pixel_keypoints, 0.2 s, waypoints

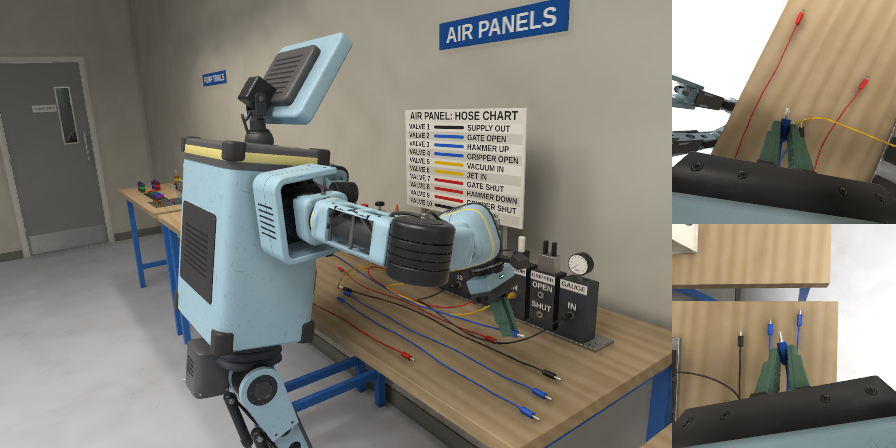R 350 212 1013, 32 95 -3, -68 21 -70, 12. L -23 87 1570, -21 85 48, 69 -22 69, 12. Base. Camera 1471, -5 -97 -24

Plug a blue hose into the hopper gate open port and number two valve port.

R638567494659647494656653500 L497489490492537490487539496 B500500500
